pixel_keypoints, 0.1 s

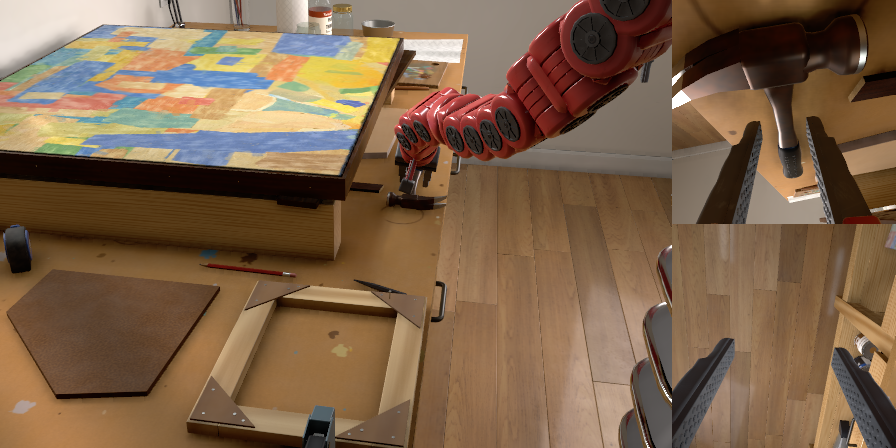R 493 -263 1342, 0 88 47, -98 -8 16, 80. L 162 -92 1581, 5 33 94, -98 -18 12, 36. Camera 698, 0 -88 -47

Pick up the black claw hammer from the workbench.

R790171500808277500749272500 L580401502
